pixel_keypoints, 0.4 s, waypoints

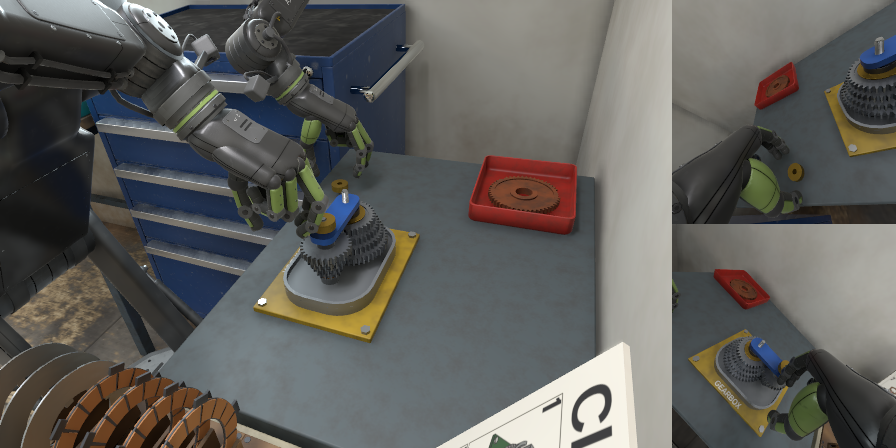R -63 -3 538, 8 82 56, 98 4 -20, 39, tips 15 18 124, 23 68 124, 5 75 125, -10 40 66, -21 39 59. L 0 -91 775, 8 82 57, -100 3 9, 54, tips 15 -12 125, 24 -81 125, 6 -81 126, -10 -40 66, -21 -39 59. Base. Camera 410, -8 -82 -57

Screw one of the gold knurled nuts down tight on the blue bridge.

R448329549437471544487474544t500500500i501508502m502503501r500500500l500500500 L493310499476417500523414499t500500500i500500500m500500500r500500500l500500501 B500500500
